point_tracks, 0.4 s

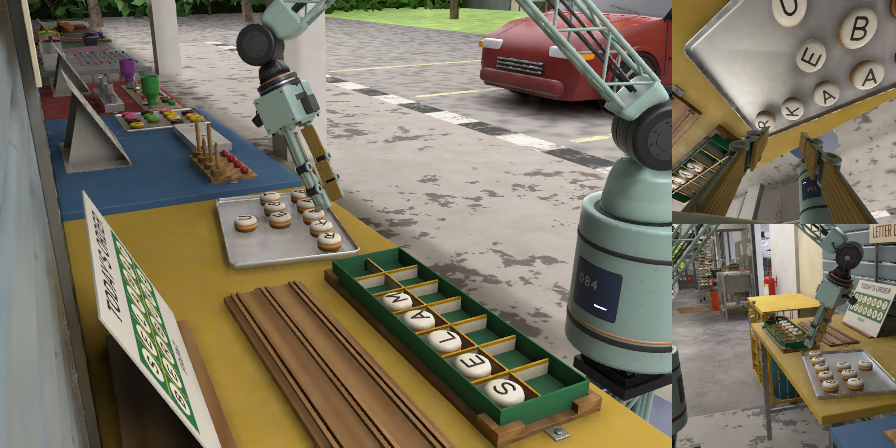R -20 -66 1367, 40 90 15, 39 -32 86, 61. Camera 532, -1 -93 -36
0: (302.9, 141.4, 1.348)
1: (318.0, 198.0, 1.332)
2: (333.0, 187.5, 1.402)

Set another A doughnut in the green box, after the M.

0: (292.4, 142.8, 1.433)
1: (306.2, 196.3, 1.419)
2: (320.9, 186.0, 1.489)
